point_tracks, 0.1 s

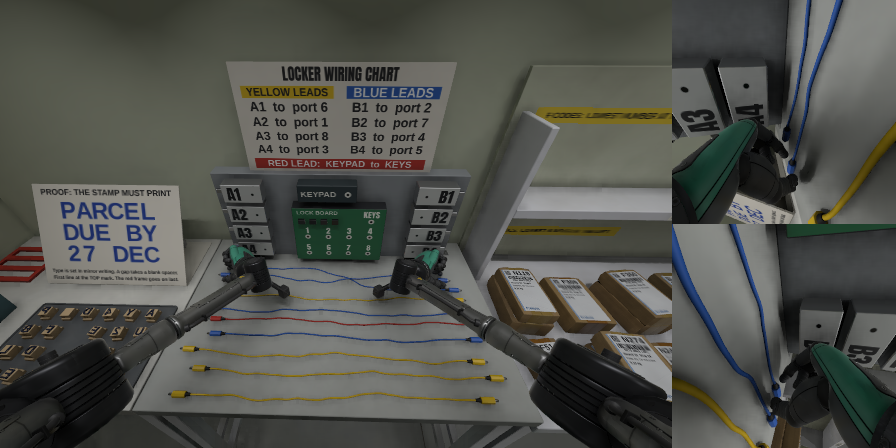R 299 154 752, 77 51 39, 7 -67 73, 12, tips 15 28 124, 15 66 125, 6 43 74, -10 40 66, -22 39 60. L -313 142 767, -77 45 45, -4 67 -74, 14, tips 15 -26 124, 15 -67 125, 6 -44 74, -10 -40 66, -21 -39 60. Base. Head 0 36. Camera 609, 0 -78 -63
0: (412.2, 257.9, 0.705)
1: (440.8, 281.7, 0.740)
2: (438.4, 272.5, 0.763)
3: (0.015, 0.028, 0.124)
4: (0.015, 0.066, 0.125)
5: (0.006, 0.043, 0.074)
6: (-0.010, 0.040, 0.066)
7: (-0.022, 0.039, 0.060)
10: (253.6, 255.1, 0.713)
11: (225.6, 276.3, 0.754)
12: (229.5, 267.0, 0.779)
13: (0.015, -0.026, 0.124)
14: (0.015, -0.067, 0.125)
15: (0.006, -0.044, 0.074)
16: (-0.010, -0.040, 0.066)
17: (-0.021, -0.039, 0.060)
base: (0.000, 0.000, 0.000)
head: (0.000, 0.627)

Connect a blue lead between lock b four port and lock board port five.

0: (412.2, 257.9, 0.705)
1: (440.8, 281.7, 0.740)
2: (438.3, 272.4, 0.763)
3: (0.015, 0.028, 0.125)
4: (0.015, 0.066, 0.126)
7: (-0.021, 0.040, 0.059)
10: (253.7, 255.4, 0.714)
11: (225.7, 276.6, 0.755)
12: (229.6, 267.2, 0.780)
15: (0.007, -0.043, 0.074)
16: (-0.010, -0.040, 0.065)
17: (-0.021, -0.039, 0.059)
head: (0.002, 0.627)
